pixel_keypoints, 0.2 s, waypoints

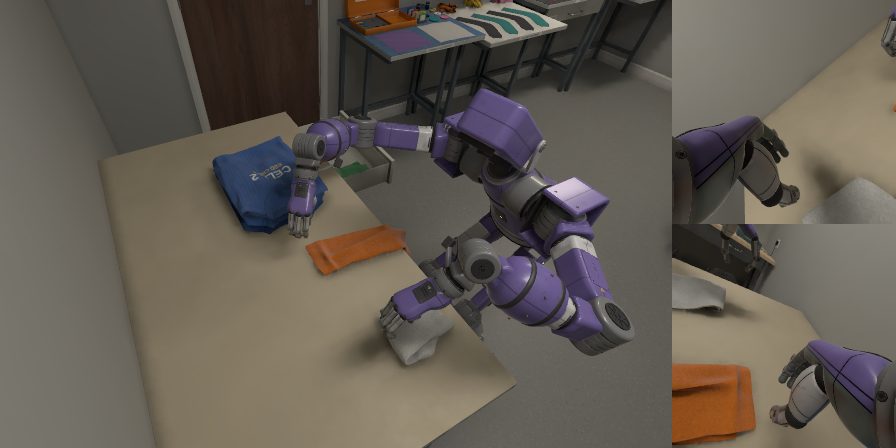R -83 10 1072, -4 73 69, -19 67 -72, 34, tips 15 23 124, 21 72 125, 4 73 125, -12 74 122. L 138 211 835, -15 71 69, 93 -13 34, 43, tips 15 -18 124, 21 -76 126, 4 -76 126, -13 -76 122. Base. Camera 1697, 2 -69 -73

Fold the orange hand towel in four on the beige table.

R471458506473495510471519505t500498500i500501500m500500501r500500500 L578594500574639499550647501t500500500i500500500m500500500r500501500 B500500500
